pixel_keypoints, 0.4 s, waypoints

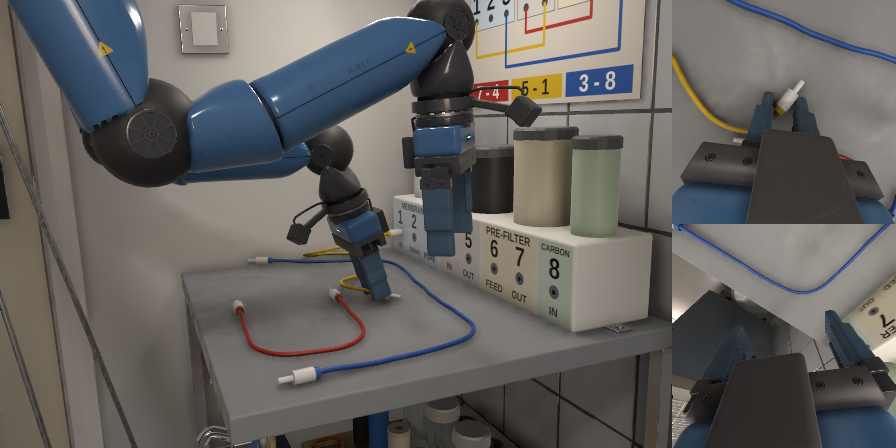R 132 10 654, 10 97 20, 39 -23 89, 94. L 60 97 871, 33 90 27, 33 16 -93, 27. Camera 277, -4 -98 -18

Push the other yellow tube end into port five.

R607355500 L512478498543591501532580496
